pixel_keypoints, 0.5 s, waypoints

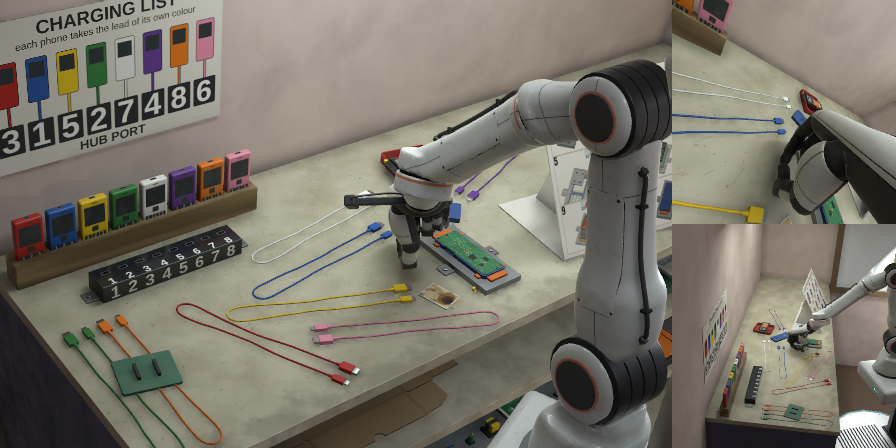R 120 59 1921, 4 82 58, -2 -58 82, 0, tips 25 56 155, 27 77 156, 9 64 92, -14 60 82, -31 59 74. Camera 1139, 8 -82 -57

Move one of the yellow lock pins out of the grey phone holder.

R566475503568565504566554504t501503499i500497499m500500500r500500500l500500500
